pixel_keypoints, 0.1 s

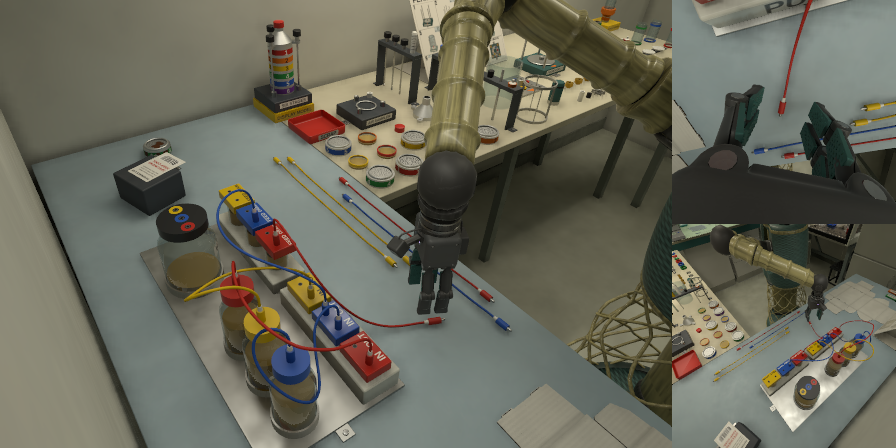R 161 116 883, -1 78 63, -10 -62 78, 60. Camera 737, 1 -78 -63

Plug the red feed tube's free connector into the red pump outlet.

R598531515593620532587595496
